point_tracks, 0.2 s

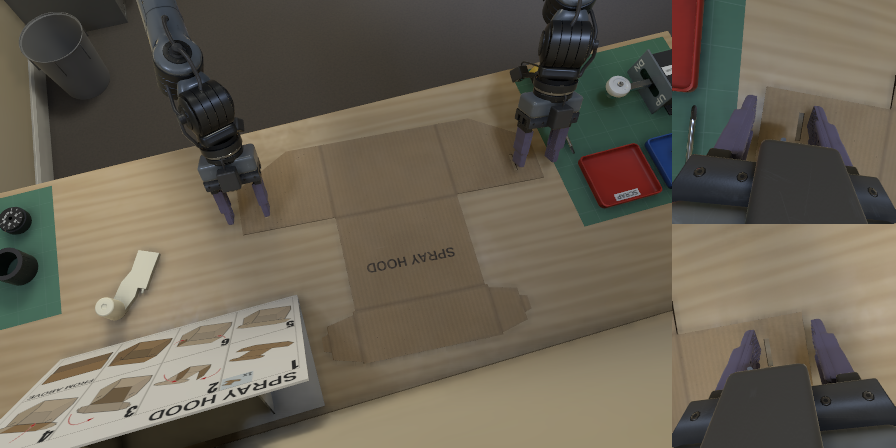R -162 -23 837, 18 75 63, -98 22 2, 57. L 382 -130 870, 4 78 62, -98 16 -14, 57. Base. Camera 819, -1 -33 -94
0: (224.8, 155.2, 0.761)
1: (267.0, 205.8, 0.836)
2: (226.4, 215.0, 0.838)
10: (550.7, 94.8, 0.796)
11: (516.1, 157.8, 0.865)
12: (553.1, 152.2, 0.875)
base: (0.000, 0.000, 0.000)

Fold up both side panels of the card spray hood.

0: (226.4, 158.2, 0.772)
1: (267.9, 208.0, 0.847)
2: (227.8, 217.0, 0.848)
10: (547.9, 98.5, 0.806)
11: (514.0, 160.4, 0.875)
12: (550.6, 154.8, 0.886)
